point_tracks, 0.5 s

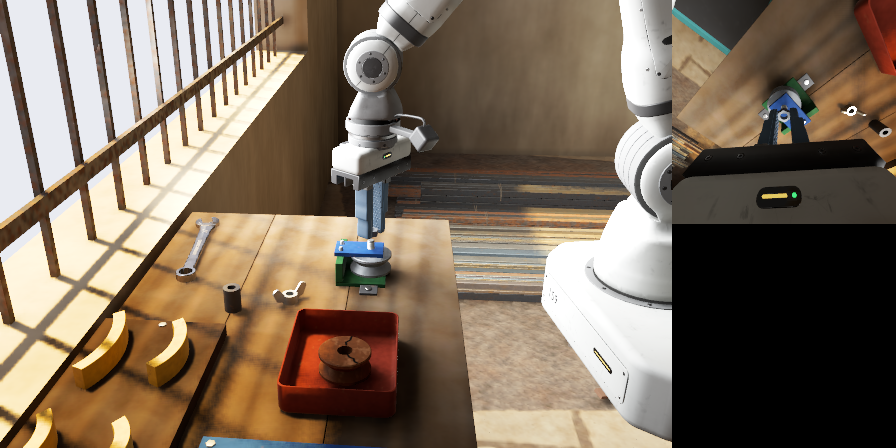R 48 3 931, 1 91 41, -67 31 -68, 16. Camera 456, -1 -91 -41
0: (371.7, 140.9, 0.882)
1: (378.5, 221.0, 0.944)
2: (361.9, 229.1, 0.919)

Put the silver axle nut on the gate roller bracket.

0: (371.5, 149.6, 0.887)
1: (377.0, 229.4, 0.946)
2: (363.2, 236.3, 0.926)
